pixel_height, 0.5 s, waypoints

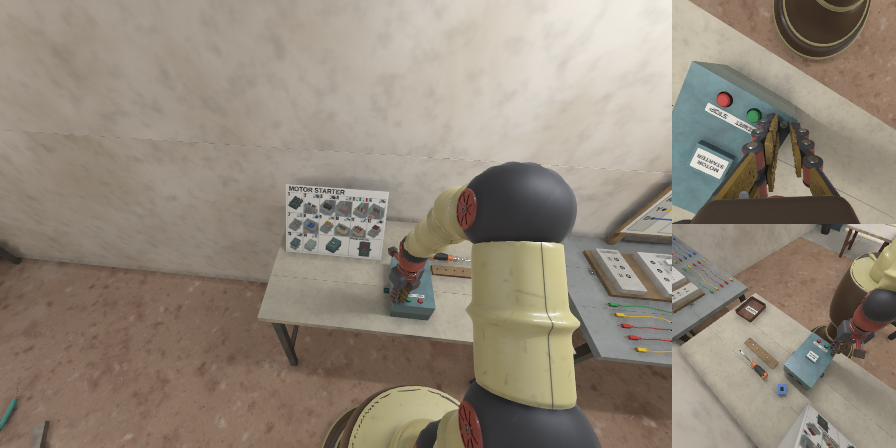R 212 849 423, 0 100 -1, -89 0 -45, 15. Base. Camera 972, 0 75 67, 100 0 0

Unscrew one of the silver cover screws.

R397296122500500500485 B500500500
